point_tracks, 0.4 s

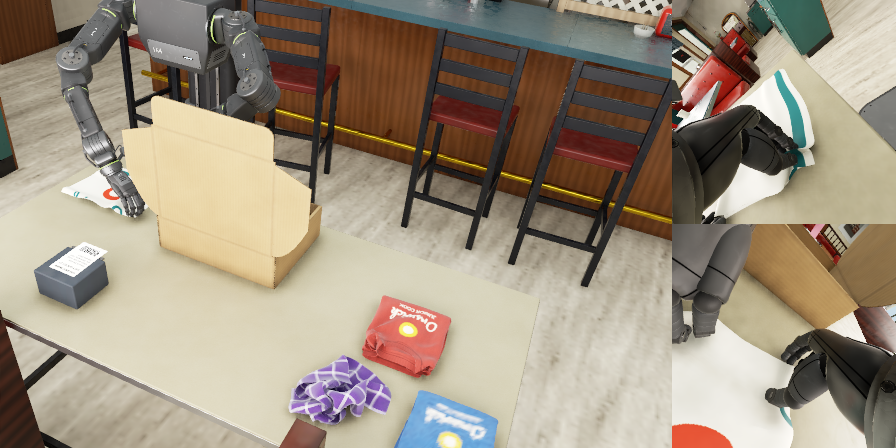R -604 -48 1741, -10 81 58, 82 39 -41, 44, tips 13 14 104, 17 71 103, 4 71 104, -10 63 102, -23 65 92. L -560 -120 1848, -9 81 58, 96 22 -17, 0, tips 12 -28 105, 21 -38 104, 4 -40 105, -11 -39 103, -23 -40 92. Base. Camera 1031, 9 -81 -58
0: (126.5, 172.1, 1.672)
1: (123.6, 202.8, 1.755)
2: (138.4, 211.0, 1.728)
3: (0.013, 0.014, 0.104)
4: (0.017, 0.071, 0.103)
5: (0.004, 0.071, 0.104)
6: (-0.010, 0.063, 0.102)
7: (-0.023, 0.065, 0.092)
10: (153.5, 151.3, 1.779)
11: (159.9, 185.7, 1.846)
12: (154.1, 184.3, 1.850)
13: (0.012, -0.028, 0.105)
14: (0.021, -0.038, 0.104)
15: (0.004, -0.040, 0.105)
16: (-0.011, -0.039, 0.103)
17: (-0.023, -0.040, 0.092)
base: (0.000, 0.000, 0.000)

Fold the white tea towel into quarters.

0: (127.2, 172.6, 1.670)
1: (128.1, 205.5, 1.746)
2: (135.1, 209.4, 1.733)
3: (0.014, 0.037, 0.099)
4: (0.017, 0.058, 0.104)
5: (0.004, 0.060, 0.104)
6: (-0.010, 0.061, 0.102)
7: (-0.023, 0.063, 0.092)
10: (153.8, 152.0, 1.781)
11: (160.2, 186.3, 1.849)
12: (154.5, 184.9, 1.852)
13: (0.014, -0.047, 0.097)
14: (0.017, -0.031, 0.101)
15: (0.004, -0.035, 0.102)
16: (-0.011, -0.039, 0.102)
17: (-0.023, -0.041, 0.092)
